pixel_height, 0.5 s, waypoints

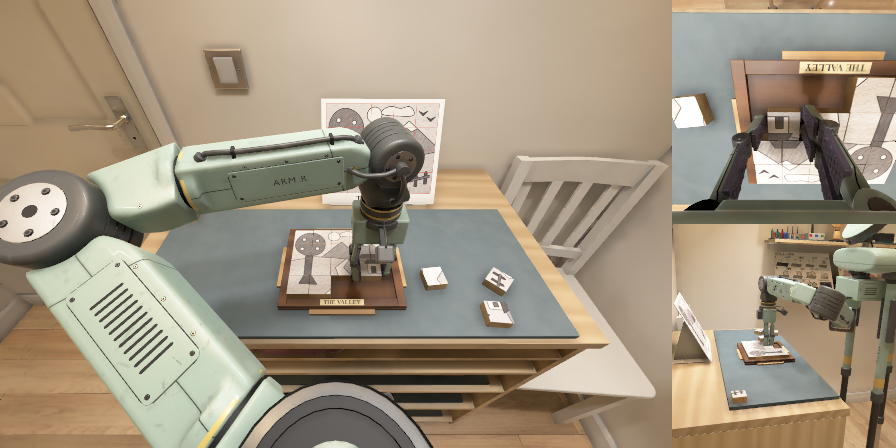R 68 418 305, 0 100 0, -100 0 0, 46. Base. Head 0 45. Camera 468, 0 70 71, 100 0 0

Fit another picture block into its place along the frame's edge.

R366263057500500517500 B500500500 E500500
